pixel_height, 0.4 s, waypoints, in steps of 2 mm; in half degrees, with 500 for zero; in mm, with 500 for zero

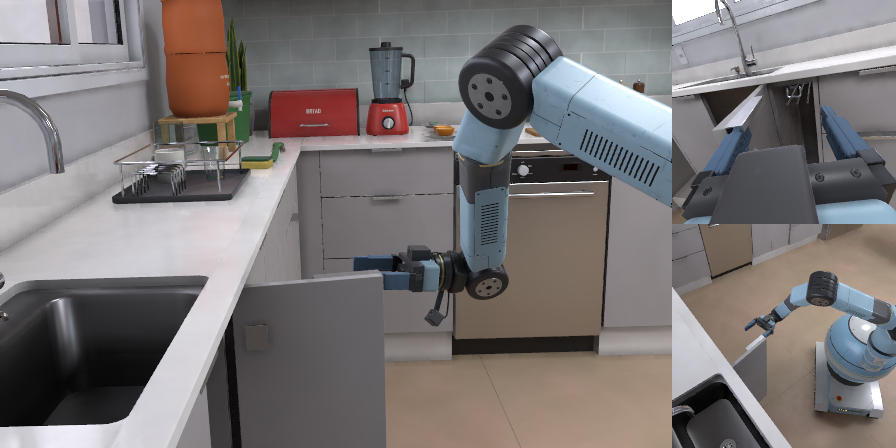R 42 390 1252, -98 -9 -20, -20 -1 98, 94. Camera 1269, -1 23 97, 100 3 0

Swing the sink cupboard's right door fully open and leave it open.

R390273436501502492500
